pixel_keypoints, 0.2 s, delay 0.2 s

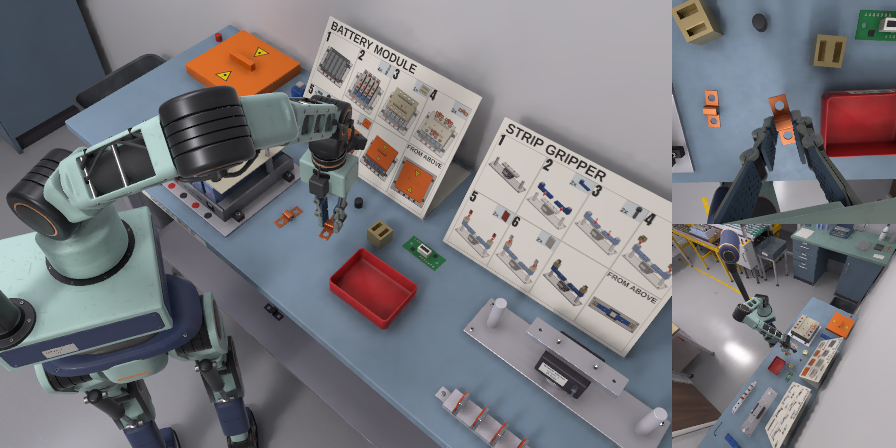R -11 -9 1218, 1 61 79, 88 37 -29, 21. Base. Camera 1914, 0 -60 -80

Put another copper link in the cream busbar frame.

R475392467470452468485459472 B500500500
